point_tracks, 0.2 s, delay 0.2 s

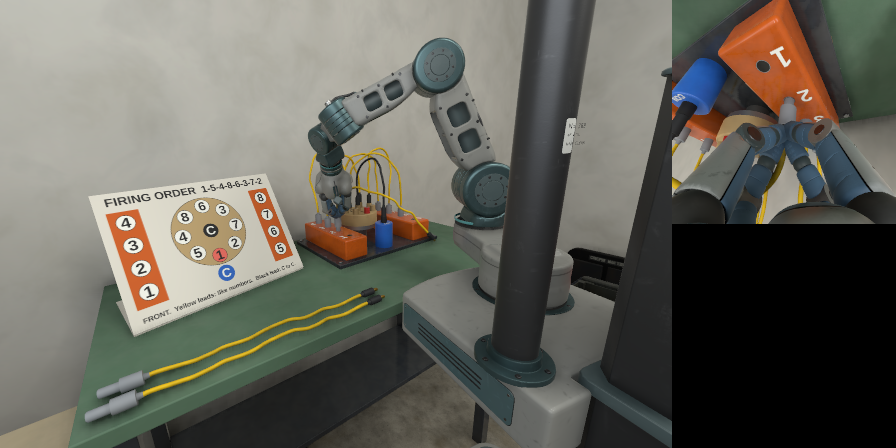R 5 -40 918, 10 66 75, -79 -40 46, 0, tips 0 -6 159, 11 0 160, 0 13 158, -12 0 158. Base. Camera 355, -5 -96 -27
0: (332.4, 179.8, 0.829)
1: (339.3, 211.0, 0.914)
2: (334.1, 208.6, 0.923)
3: (0.000, -0.006, 0.159)
4: (0.011, 0.000, 0.160)
5: (0.000, 0.013, 0.158)
6: (-0.012, 0.000, 0.158)
base: (0.000, 0.000, 0.000)

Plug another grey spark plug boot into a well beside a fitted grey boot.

0: (332.9, 188.2, 0.835)
1: (339.8, 218.6, 0.920)
2: (334.6, 216.1, 0.929)
3: (0.000, 0.028, 0.133)
4: (-0.036, 0.000, 0.118)
5: (0.000, -0.030, 0.121)
6: (0.031, 0.000, 0.121)
